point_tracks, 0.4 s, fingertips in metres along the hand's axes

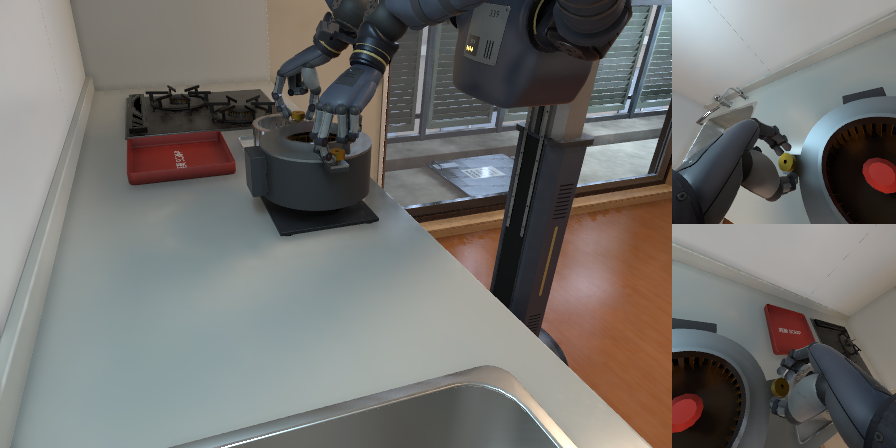R -78 -225 1046, -2 89 46, -95 -16 27, 33, tips 15 23 124, 24 71 125, 6 70 125, -10 39 64, -22 39 59. L 1 -121 851, -1 88 47, 63 -36 69, 33, tips 15 -23 124, 24 -71 126, 6 -71 125, -10 -40 65, -21 -39 58. Base. Camera 454, 2 -88 -47
0: (295.5, 49.3, 0.990)
1: (308.8, 112.6, 1.038)
2: (284.4, 109.9, 1.053)
3 thumb: (0.015, 0.023, 0.124)
4 index: (0.024, 0.071, 0.125)
5 middle: (0.006, 0.070, 0.125)
6 ring: (-0.010, 0.039, 0.064)
7 little: (-0.022, 0.039, 0.059)
10: (336.7, 75.2, 0.795)
11: (345.7, 145.4, 0.870)
12: (325.5, 153.8, 0.833)
13 thumb: (0.015, -0.023, 0.124)
14 index: (0.024, -0.071, 0.126)
15 middle: (0.006, -0.071, 0.125)
16 ring: (-0.010, -0.040, 0.065)
17 little: (-0.021, -0.039, 0.058)
base: (0.000, 0.000, 0.000)

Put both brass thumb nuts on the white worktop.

0: (295.8, 49.2, 0.989)
1: (301.9, 114.6, 1.024)
2: (292.1, 107.7, 1.067)
3 thumb: (0.016, 0.023, 0.124)
5 middle: (0.006, 0.071, 0.125)
6 ring: (-0.010, 0.040, 0.066)
7 little: (-0.021, 0.039, 0.060)
10: (336.6, 75.5, 0.794)
11: (351.6, 149.5, 0.853)
12: (319.4, 150.1, 0.848)
16 ring: (-0.010, -0.040, 0.066)
17 little: (-0.021, -0.039, 0.059)
